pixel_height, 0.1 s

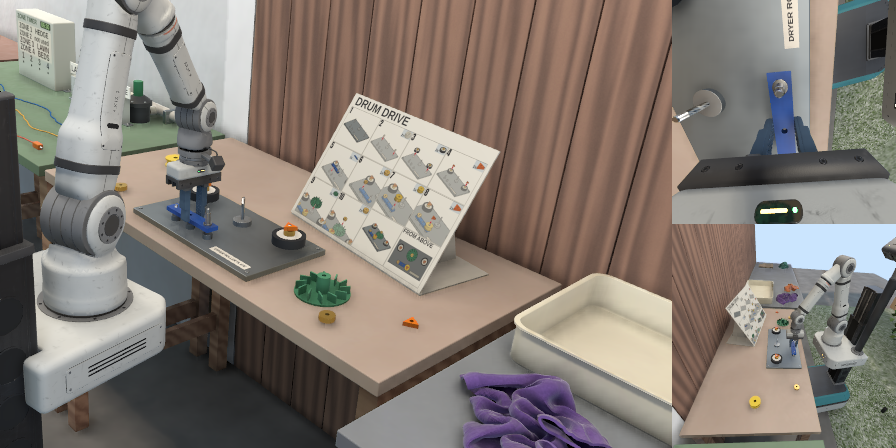R -241 671 1541, 0 100 0, -70 0 -71, 28. Camera 706, 4 39 92, 99 -11 0

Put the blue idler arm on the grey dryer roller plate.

R192214033500500500472
